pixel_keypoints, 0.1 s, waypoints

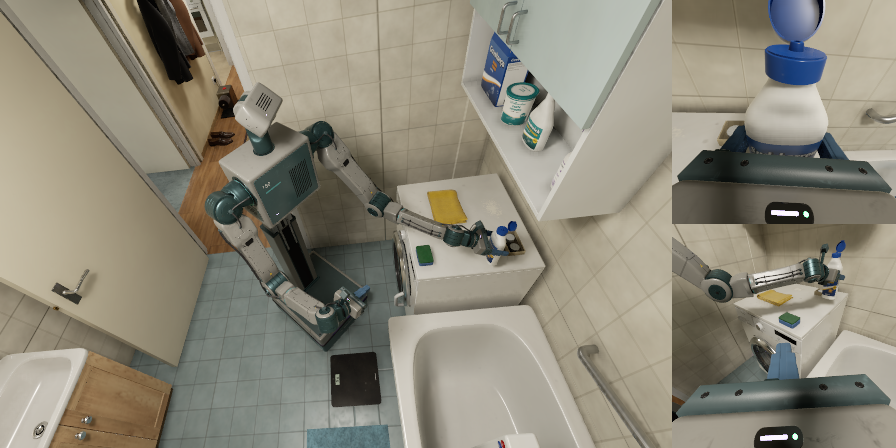R 114 245 1196, 69 -37 62, 71 48 -51, 0. L 680 83 1300, 98 16 10, -7 79 -61, 79. Camera 1305, -14 -62 -77

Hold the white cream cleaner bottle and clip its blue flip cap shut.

R507621502526591503532599498 L635527486666547488661520483
